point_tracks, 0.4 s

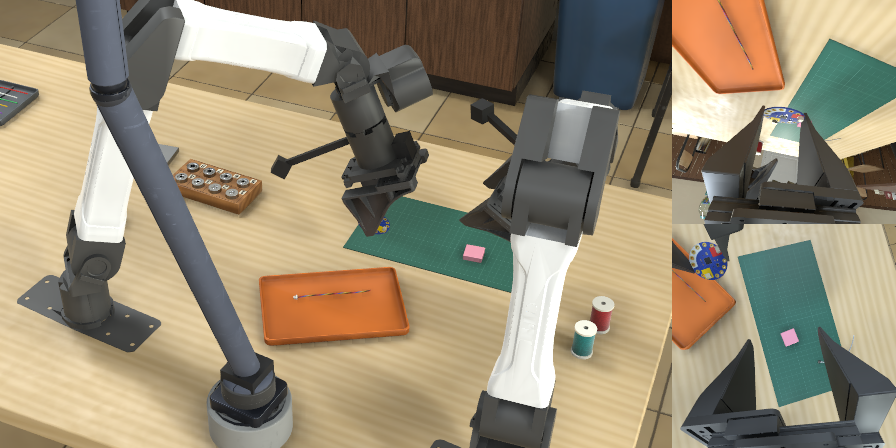R 193 -32 1510, -43 40 81, 48 -66 58, 75. L 49 -7 1520, 36 81 46, 27 -56 78, 43. Camera 1007, 0 -79 -61
0: (529.1, 160.1, 1.413)
1: (463.6, 222.7, 1.482)
2: (492.3, 177.0, 1.537)
10: (339.5, 143.4, 1.465)
11: (376.7, 205.5, 1.545)
12: (365.3, 231.4, 1.495)

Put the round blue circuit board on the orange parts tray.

0: (536.8, 153.5, 1.416)
1: (471.6, 213.3, 1.491)
2: (503.7, 168.8, 1.542)
10: (339.0, 199.9, 1.414)
11: (373.7, 263.6, 1.492)
12: (360.4, 288.0, 1.452)
